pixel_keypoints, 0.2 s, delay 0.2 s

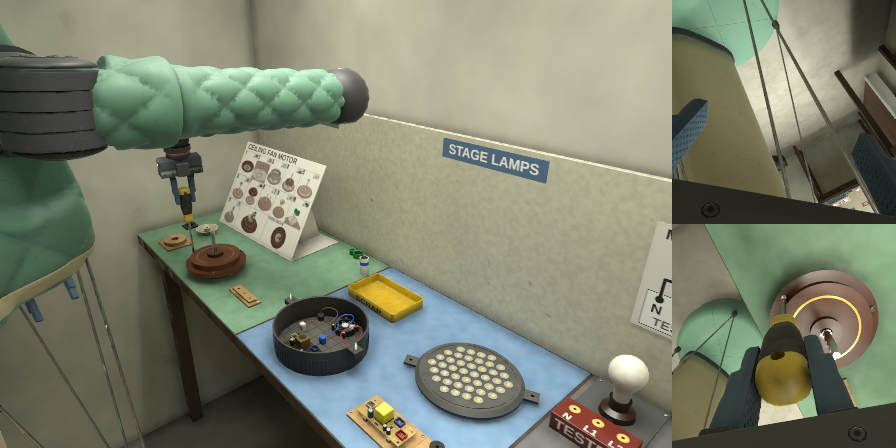R -420 -71 1335, 2 91 41, 88 -21 42, 31. L -730 214 1249, 50 86 -13, 85 -52 -13, 110. Base. Camera 679, -2 -91 -41

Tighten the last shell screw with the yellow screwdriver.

R343402502342465510357464494 L202561500 B500500500
